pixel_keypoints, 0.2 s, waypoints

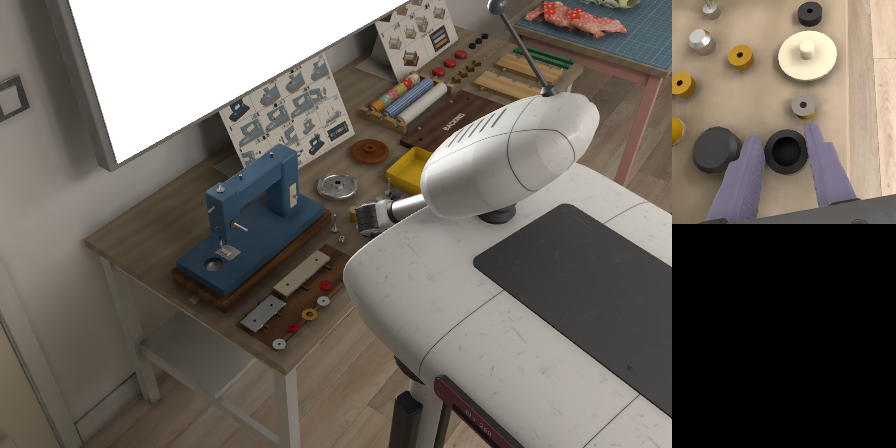R 136 18 1825, 25 13 96, 93 25 -27, 31. Base. Camera 1266, 0 -75 -66

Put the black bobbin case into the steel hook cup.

R539492477541498478557506479 B500500500
